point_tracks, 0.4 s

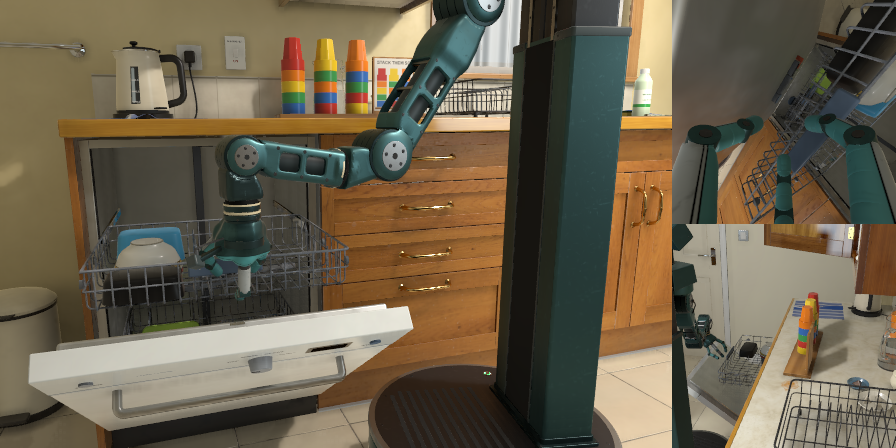R -180 95 920, -21 64 74, -26 -77 59, 56, tips 0 -36 152, 32 18 152, -32 18 153. Base. Camera 890, -1 -98 -19
0: (240.7, 234.4, 0.831)
1: (239.4, 293.1, 0.898)
2: (233.4, 258.4, 0.943)
3: (0.000, -0.036, 0.152)
4: (0.032, 0.018, 0.152)
5: (-0.032, 0.018, 0.153)
base: (0.000, 0.000, 0.000)

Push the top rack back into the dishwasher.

0: (236.5, 231.1, 0.879)
1: (234.9, 285.4, 0.949)
2: (229.2, 252.0, 0.992)
4: (0.032, 0.019, 0.152)
